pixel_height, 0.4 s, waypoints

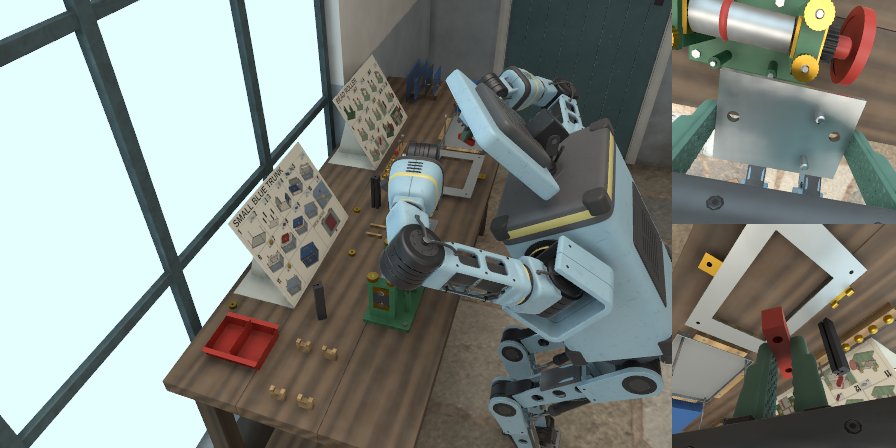R 355 876 1510, -20 92 35, -87 0 -50, 13. L 150 863 1046, 0 100 1, 38 -1 92, 99. Base. Camera 1083, -4 62 78, 100 7 0

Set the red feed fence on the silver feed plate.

R466135207500500500488 L419227222500500500488 B500537500
